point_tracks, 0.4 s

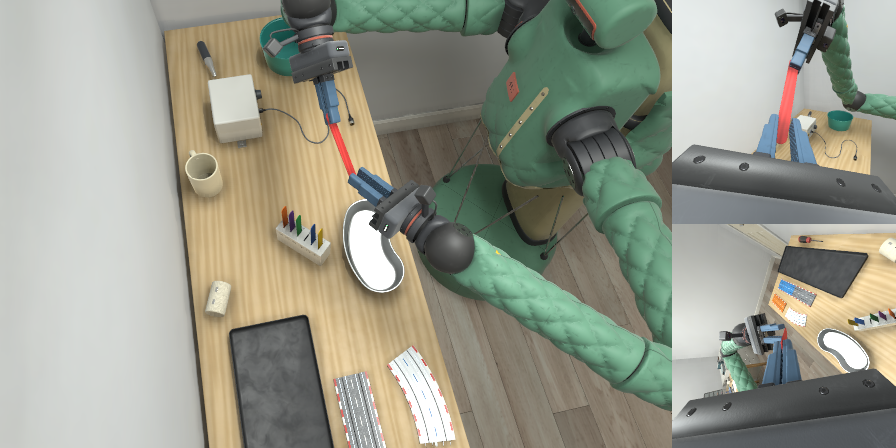R -7 -192 978, 22 96 17, -67 2 74, 1. L 43 -85 1001, -74 -60 30, 64 -48 60, 17. Camera 1255, 3 -43 -90
0: (315.9, 48.0, 0.957)
1: (334.7, 115.1, 0.970)
2: (327.1, 117.0, 0.985)
10: (409.5, 216.1, 0.964)
11: (364.6, 172.7, 1.012)
12: (352.2, 181.3, 0.990)

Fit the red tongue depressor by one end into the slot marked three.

0: (315.9, 48.2, 0.957)
1: (334.7, 115.3, 0.971)
2: (327.2, 117.1, 0.985)
10: (409.3, 215.9, 0.964)
11: (367.2, 170.5, 1.017)
12: (349.1, 183.2, 0.985)
